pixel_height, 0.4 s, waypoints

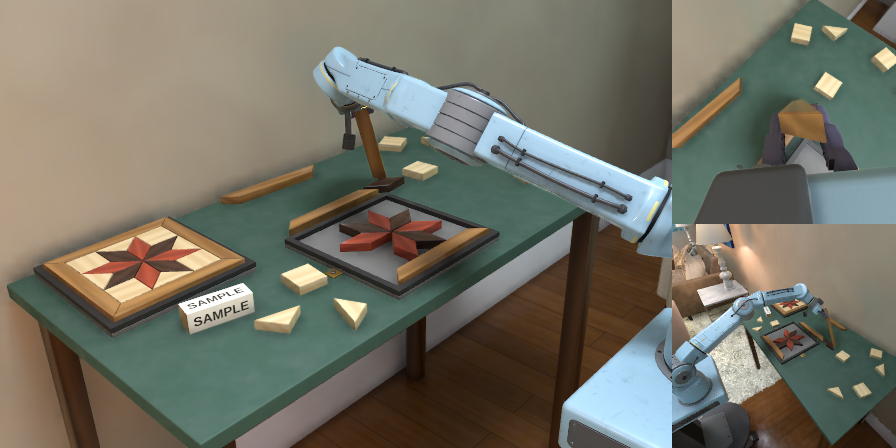R 17 466 1471, 11 61 78, 98 -22 3, 29. Base. Camera 659, -2 44 90, 100 4 0

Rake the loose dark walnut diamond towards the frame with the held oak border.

R352104210500500500492
